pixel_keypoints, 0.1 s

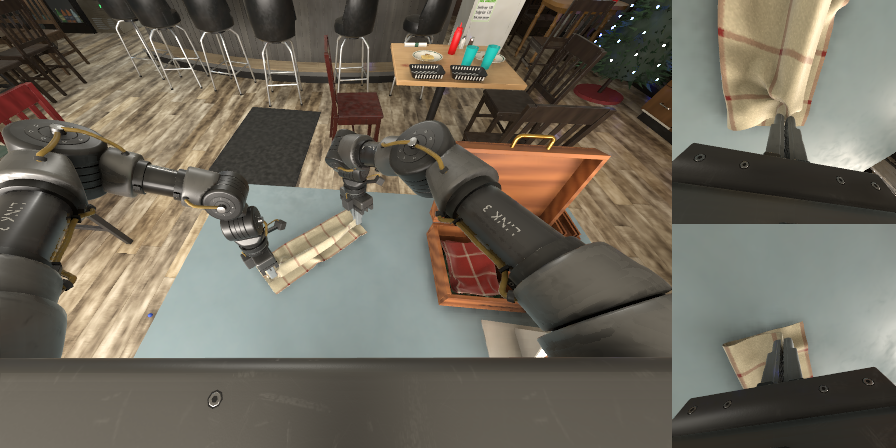R 74 -14 774, 11 70 70, 58 52 -62, 2. L -189 144 662, 12 70 71, 59 52 -62, 3. Base. Head 0 54. Camera 662, 0 -58 -81

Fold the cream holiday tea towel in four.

R518451502519491497521494506 L421534503438577499434566507 B500500500
